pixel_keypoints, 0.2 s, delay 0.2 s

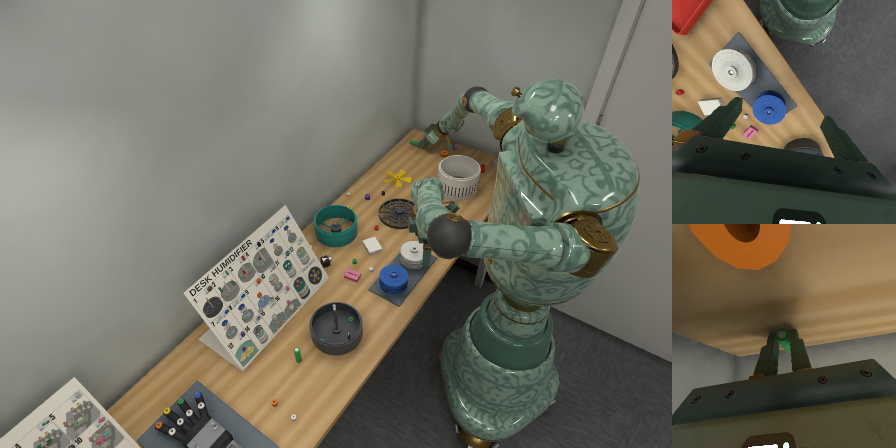R 382 -358 2120, -48 31 82, -56 61 -56, 16. L 257 68 1407, 6 72 69, 4 69 -72, 110. Base. Camera 1251, -6 -72 -69

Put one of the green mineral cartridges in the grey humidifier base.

R600359499584375497582380501 L585494496585562496580514496 B500500500
